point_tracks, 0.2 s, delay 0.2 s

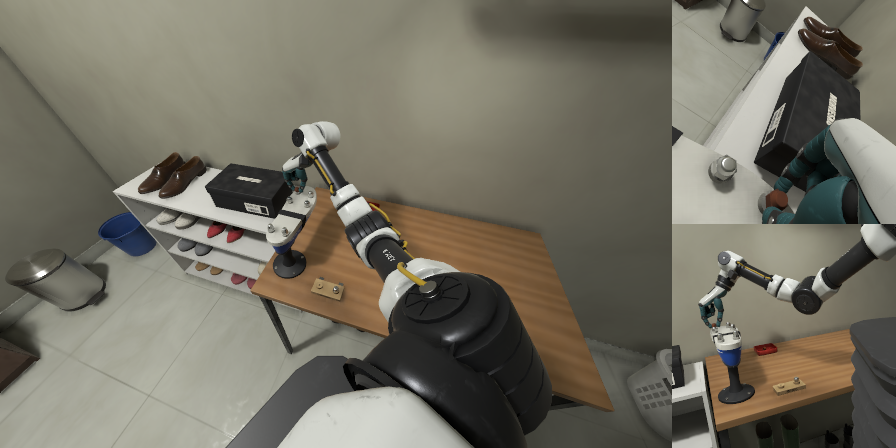R -136 -125 782, 0 69 72, -94 -25 24, 4, tips 15 33 124, 16 60 125, 6 44 63, -10 41 57, -22 41 51. Base. Head -47 45. Camera 687, 1 -70 -72
0: (291.3, 156.0, 0.695)
1: (299.3, 188.0, 0.779)
2: (293.1, 186.5, 0.785)
3: (0.015, 0.033, 0.124)
4: (0.016, 0.060, 0.125)
5: (0.006, 0.044, 0.063)
6: (-0.010, 0.041, 0.057)
7: (-0.022, 0.041, 0.051)
base: (0.000, 0.000, 0.000)
head: (-0.819, 0.787)

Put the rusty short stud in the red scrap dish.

0: (291.2, 154.6, 0.693)
1: (298.6, 185.9, 0.780)
2: (292.8, 186.4, 0.778)
3: (0.016, 0.045, 0.121)
4: (0.017, 0.051, 0.121)
5: (0.006, 0.046, 0.062)
6: (-0.010, 0.043, 0.056)
7: (-0.022, 0.042, 0.050)
head: (-0.817, 0.787)
